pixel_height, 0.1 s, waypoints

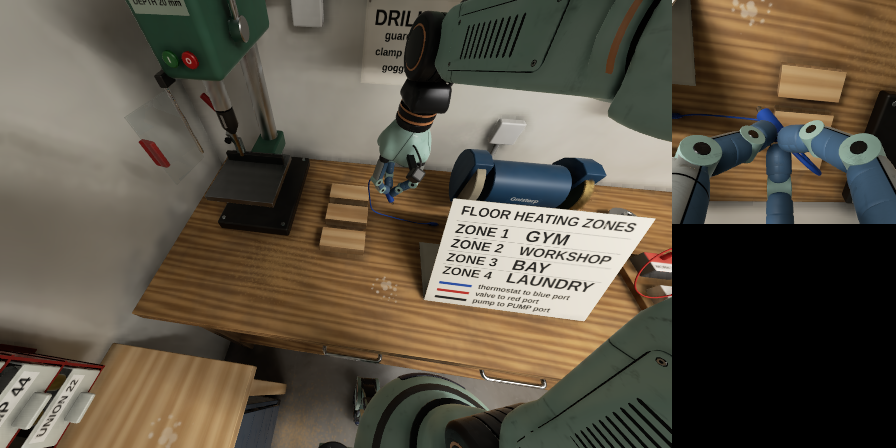R 111 372 360, -10 99 -1, -86 -8 50, 4, tips 0 -15 148, 7 0 142, -7 0 142. Base. Camera 675, 0 82 58, 100 0 0

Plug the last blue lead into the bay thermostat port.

R364171383505477520502t500503499i484496489m515495489 B500499500
